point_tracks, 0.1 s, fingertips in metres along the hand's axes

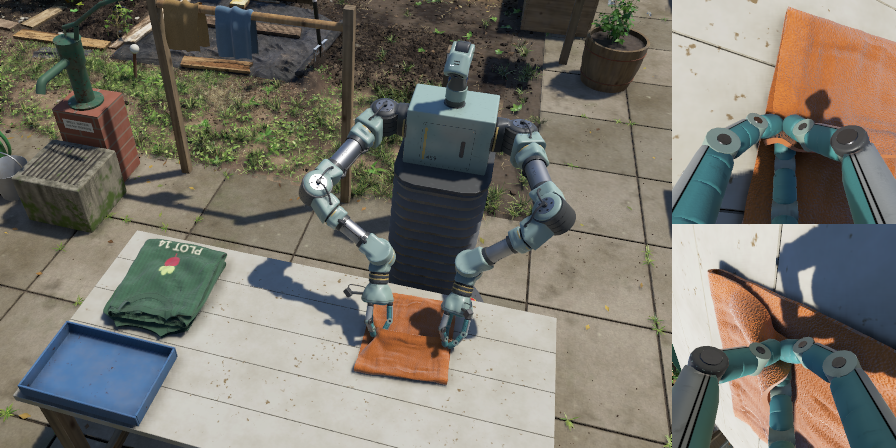R 117 325 1846, -6 100 5, 56 0 83, 0, tips 0 -9 144, 4 -1 145, -10 2 146. L 330 350 1820, -25 96 9, -76 -14 -63, 2, tips 0 7 147, 7 -5 148, -9 -4 149. Base. Camera 1523, 1 -73 -68
0: (376.8, 291.7, 1.840)
1: (372.4, 331.9, 1.837)
2: (375.8, 330.9, 1.854)
3 thumb: (0.000, -0.009, 0.144)
4 index: (0.004, -0.001, 0.145)
5 middle: (-0.010, 0.002, 0.146)
10: (457.5, 302.7, 1.809)
11: (444.1, 341.2, 1.813)
12: (448.9, 341.4, 1.827)
13 thumb: (0.000, 0.007, 0.147)
14 index: (0.007, -0.005, 0.148)
15 middle: (-0.009, -0.004, 0.149)
base: (0.000, 0.000, 0.000)

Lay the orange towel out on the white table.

0: (376.9, 291.4, 1.840)
1: (369.1, 332.6, 1.822)
2: (379.1, 329.6, 1.871)
3 thumb: (0.000, 0.014, 0.126)
4 index: (-0.029, -0.017, 0.111)
5 middle: (0.028, -0.016, 0.111)
10: (457.7, 302.7, 1.809)
11: (438.9, 341.1, 1.798)
12: (454.2, 341.5, 1.842)
13 thumb: (0.000, -0.023, 0.124)
14 index: (-0.030, 0.018, 0.109)
15 middle: (0.032, 0.019, 0.108)
